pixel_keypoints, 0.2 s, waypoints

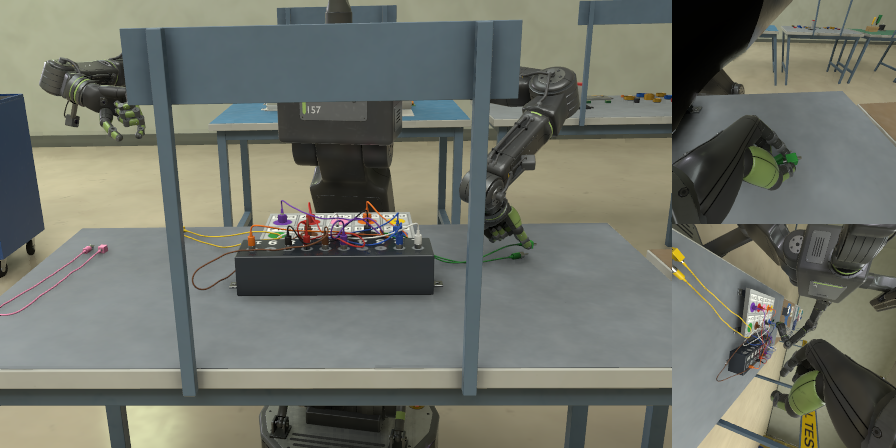R -432 -186 1446, 41 71 -57, 89 -17 42, 13, tips 15 27 124, 15 66 125, 6 43 74, -10 40 66, -22 39 59. L 387 36 1431, 63 71 31, 14 29 -95, 2, tips 15 -34 124, 16 -57 126, 7 -45 64, -10 -41 57, -22 -41 52. Base. Camera 530, -2 -95 -31

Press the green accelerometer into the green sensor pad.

R280313500287366501300364500t500500500i500500500m500500500r500500500l500500500 L643384485665464488662461484t503478491i505524490m500499500r499499499l500499499 B500500500
